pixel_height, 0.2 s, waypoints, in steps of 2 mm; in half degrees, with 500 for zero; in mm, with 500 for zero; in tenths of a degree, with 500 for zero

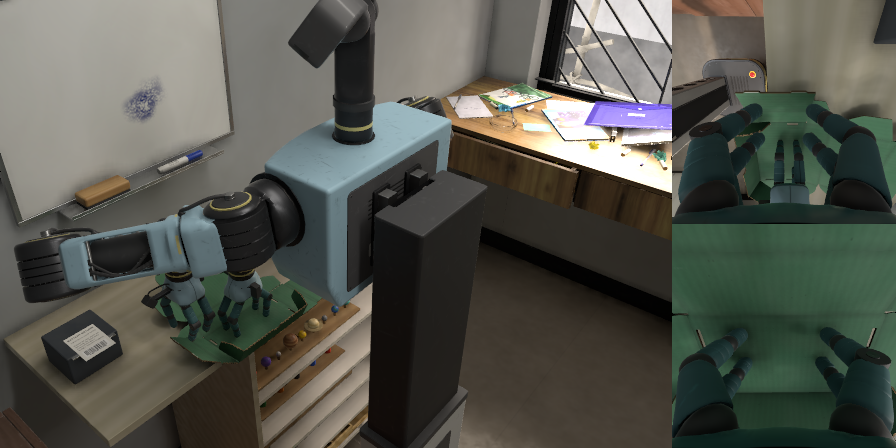R -215 998 1119, 0 100 0, 65 0 76, 75, tips 19 -46 131, 19 45 131, -19 45 131, -19 -46 131. L -311 899 990, 0 100 0, -76 0 65, 45, tips 19 31 131, 19 -30 131, -19 -30 131, -19 30 131. Base. Camera 1865, 0 55 84, 100 0 0

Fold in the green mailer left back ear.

R246319430500501500498t500501500i500497501m500496500r500499501 L188323483500500500501t500500500i500500501m500500500r500500500 B500500500
